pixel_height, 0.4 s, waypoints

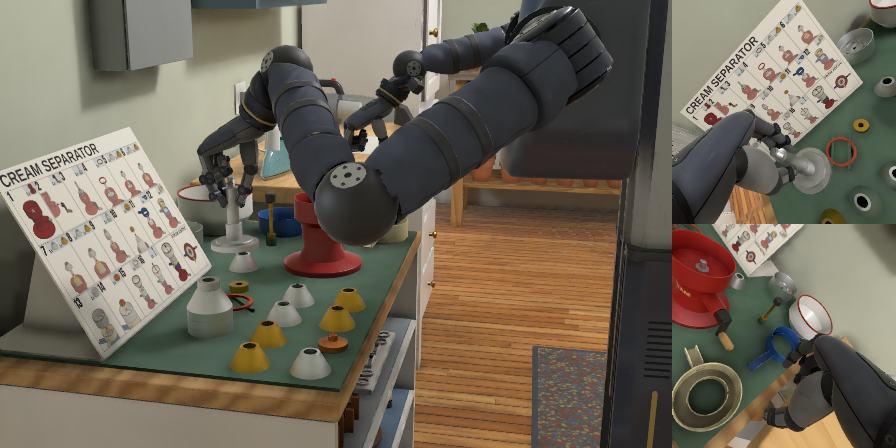R 58 358 1752, 0 100 1, -98 0 -22, 37, tips 15 11 125, 15 83 126, 7 43 74, -10 40 66, -21 39 60. L -159 307 1234, 0 100 0, 92 0 -38, 10, tips 15 -34 124, 24 -60 126, 6 -58 125, -10 -43 56, -22 -42 51. Base. Camera 517, 0 27 96, 100 0 0

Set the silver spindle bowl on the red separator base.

R363161159500500500499t500500500i500500500m500500499r500500500l500500500 L279160238500500500490t501489496i499507498m500505498r500500500l500500500 B500500500
